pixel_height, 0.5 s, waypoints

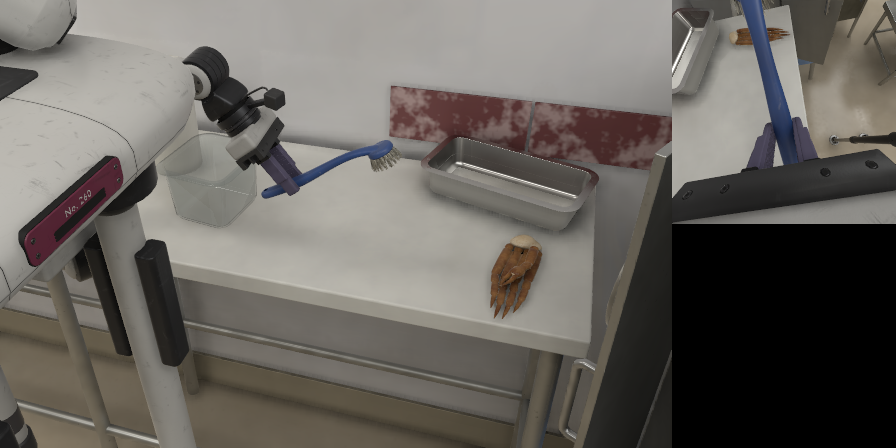R -81 607 979, 59 80 -15, -22 -1 -97, 24. Camera 788, -1 58 82, 100 2 0

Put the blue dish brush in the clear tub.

R200149194502466529477
